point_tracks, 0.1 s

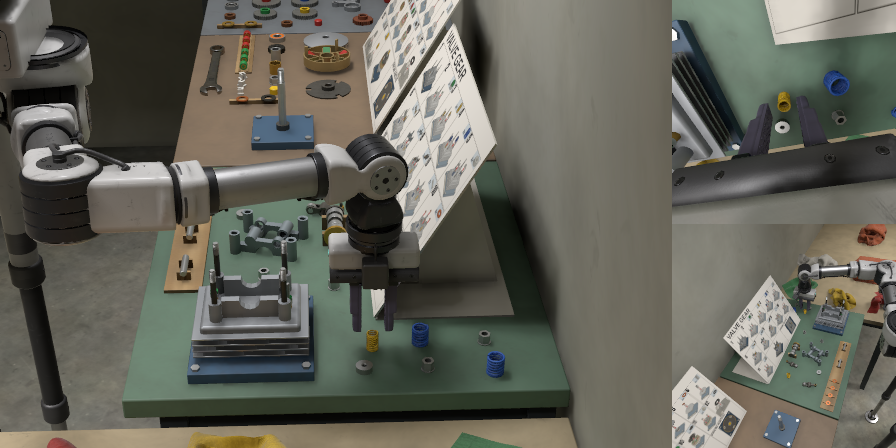R 48 124 1439, 1 86 51, 100 -2 2, 30. Base. Camera 890, -1 -86 -51
0: (372.8, 240.1, 1.378)
1: (352.7, 319.4, 1.439)
2: (391.1, 318.6, 1.440)
base: (0.000, 0.000, 0.000)

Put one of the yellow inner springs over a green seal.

0: (372.6, 245.2, 1.382)
1: (352.7, 324.1, 1.443)
2: (391.0, 323.2, 1.443)
